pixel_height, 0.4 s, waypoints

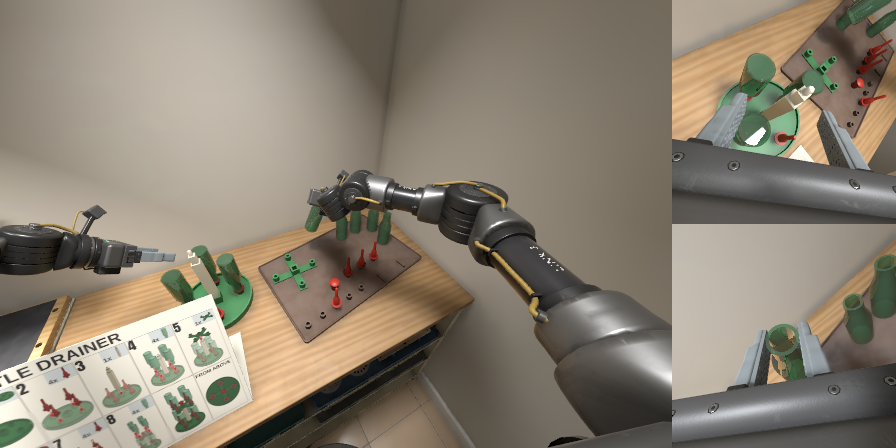R -48 446 656, -22 51 83, 94 34 3, 30. L -450 440 399, 46 69 56, 88 -25 -41, 76. Base. Head -9 40. Camera 712, 0 65 76, 100 0 0

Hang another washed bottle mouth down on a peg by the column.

R305189341506486552471 L159232341491521453500 B500500500
